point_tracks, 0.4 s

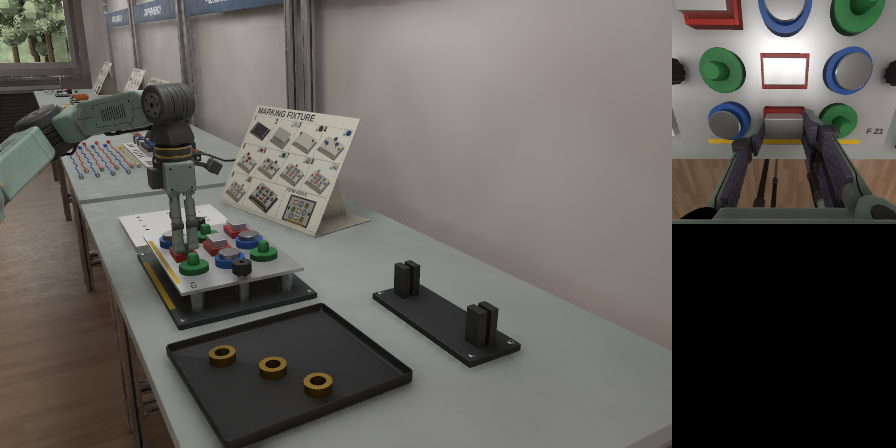R -289 24 1054, 1 95 31, 48 27 -84, 45. Base. Camera 1305, 0 -95 -31
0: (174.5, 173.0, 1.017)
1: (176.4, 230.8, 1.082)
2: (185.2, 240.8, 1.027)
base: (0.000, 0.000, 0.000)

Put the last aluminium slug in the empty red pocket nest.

0: (175.1, 176.5, 1.019)
1: (177.8, 234.9, 1.079)
2: (185.1, 243.3, 1.033)
